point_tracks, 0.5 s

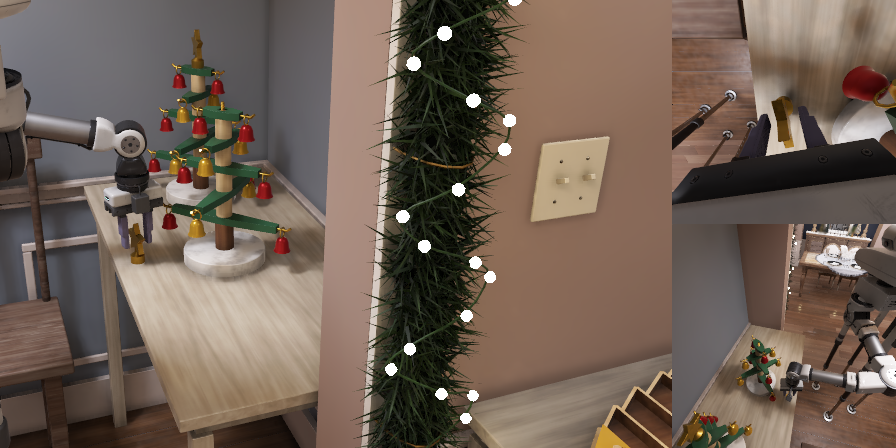R -424 33 1707, -4 91 41, 80 -22 56, 40. Base. Camera 800, 4 -91 -41
0: (131.9, 186.0, 1.658)
1: (122.4, 241.7, 1.690)
2: (148.8, 235.2, 1.724)
base: (0.000, 0.000, 0.000)

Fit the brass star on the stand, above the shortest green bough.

0: (132.1, 188.9, 1.661)
1: (131.6, 242.3, 1.704)
2: (140.4, 240.1, 1.715)
